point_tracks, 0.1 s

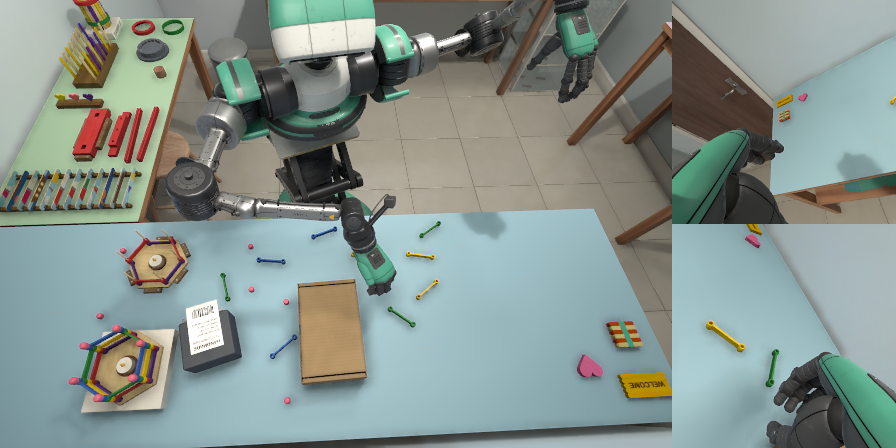R 102 132 854, -5 44 89, 63 71 -32, 17, tips 16 31 125, 21 62 125, 4 63 125, -13 63 121, -27 66 110. L 488 -330 774, -1 49 87, -37 -81 45, 96, tips 15 12 123, 21 -106 124, 4 -106 125, -13 -107 122, -28 -104 102. Base. Camera 912, 1 -48 -88
0: (383.6, 258.4, 0.747)
1: (370.3, 269.6, 0.860)
2: (380.1, 280.5, 0.849)
3: (0.016, 0.031, 0.125)
4: (0.021, 0.062, 0.125)
5: (0.004, 0.063, 0.125)
6: (-0.013, 0.063, 0.121)
7: (-0.027, 0.066, 0.110)
10: (580.6, 27.8, 0.670)
11: (530.8, 64.7, 0.800)
12: (564.0, 95.9, 0.748)
13: (0.015, 0.012, 0.123)
14: (0.021, -0.106, 0.124)
15: (0.004, -0.106, 0.125)
16: (-0.013, -0.107, 0.122)
17: (-0.028, -0.104, 0.102)
base: (0.000, 0.000, 0.000)

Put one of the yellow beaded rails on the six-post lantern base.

0: (407.9, 259.9, 0.760)
1: (392.1, 272.0, 0.872)
2: (402.5, 282.3, 0.860)
3: (0.015, 0.031, 0.125)
4: (0.021, 0.062, 0.126)
10: (580.5, 27.9, 0.670)
11: (530.7, 64.8, 0.801)
12: (563.8, 96.0, 0.748)
